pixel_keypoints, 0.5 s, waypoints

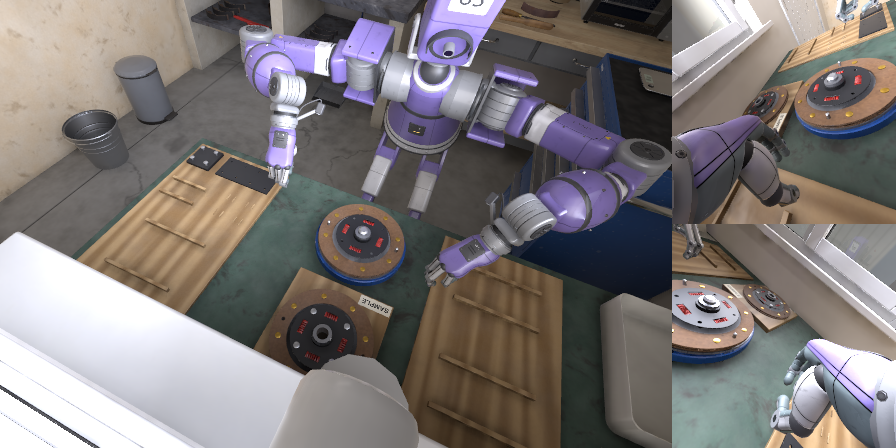R -129 -116 863, -7 59 81, -15 79 -59, 8, tips 17 29 105, 18 62 107, 6 43 73, -10 40 65. L 246 117 754, -7 59 80, 93 -25 27, 43, tips 14 -18 124, 23 -75 126, 6 -76 126, -10 -40 66. Base. Camera 730, 7 -59 -80

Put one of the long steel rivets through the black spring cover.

R387334579397382572394395569t500500501i499503501m500501501r500500501 L625533500617567501592581499t500500500i500499500r500500500 B500500500
